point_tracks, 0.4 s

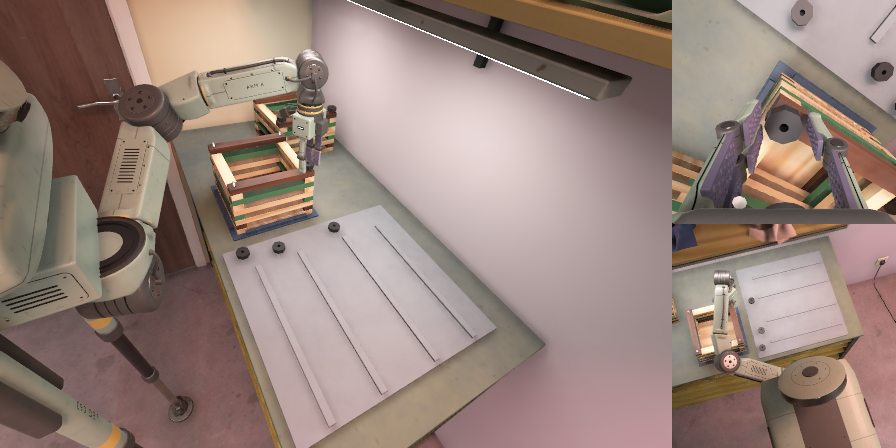R -79 -174 869, -10 72 69, -46 58 -67, 43. Base. Camera 674, 10 -72 -69
0: (308.5, 120.9, 0.786)
1: (312.4, 156.3, 0.890)
2: (300.7, 166.4, 0.847)
base: (0.000, 0.000, 0.000)

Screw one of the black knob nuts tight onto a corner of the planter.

0: (308.4, 120.9, 0.786)
1: (303.4, 155.3, 0.889)
2: (310.2, 167.5, 0.848)
